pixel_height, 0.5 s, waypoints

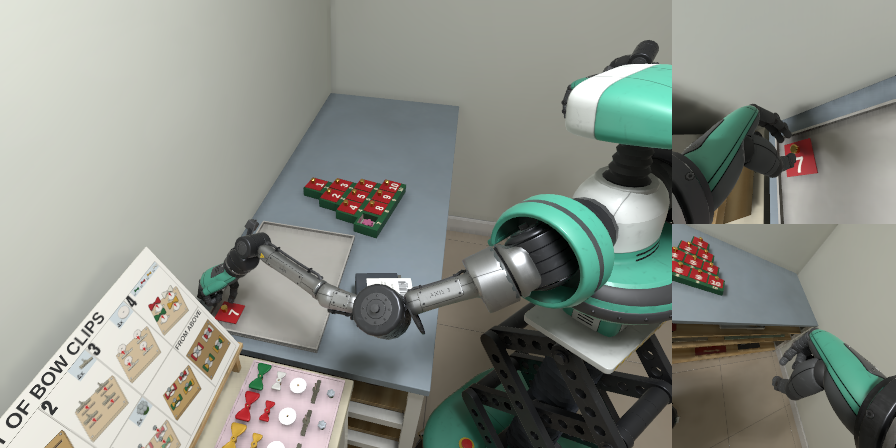R 664 583 1160, 0 100 0, -57 0 82, 10, tips 15 29 124, 15 65 126, 6 44 74, -10 40 66, -22 39 59. L -288 867 740, 1 100 0, 100 -1 2, 24, tips 15 -27 124, 24 -66 125, 6 -66 125, -10 -40 66, -22 -40 59. Base. Camera 928, 0 64 77, 100 0 0

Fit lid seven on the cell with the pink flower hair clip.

R572115344500500500501t500500500i500500500m500500500r500500499l500500499 L224306033500501500499t500500500i500501500m500500500r500500499l500500499
